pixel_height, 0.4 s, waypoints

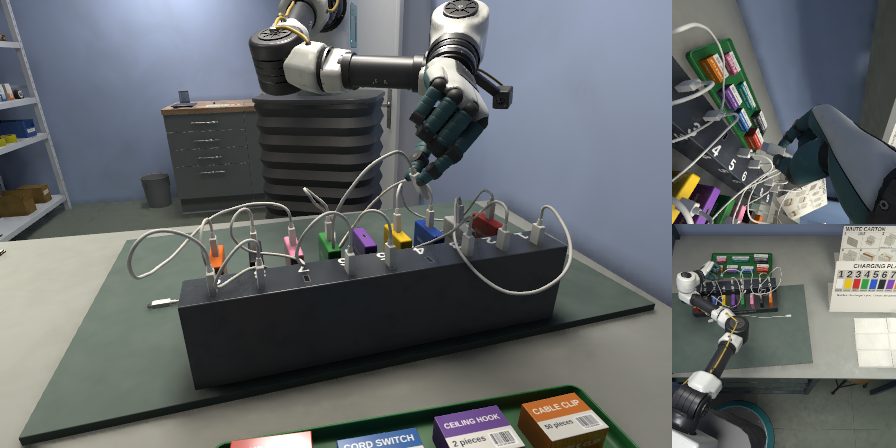R 91 121 433, -58 77 -26, 28 -11 -95, 1, tips 15 38 123, 16 61 124, 7 45 62, -10 43 56, -22 42 51. Base. Camera 347, -1 39 92, 100 2 0

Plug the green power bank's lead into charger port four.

R419213178499498499499t505537478i508462478m500500500r500500500l500500500 B500500500
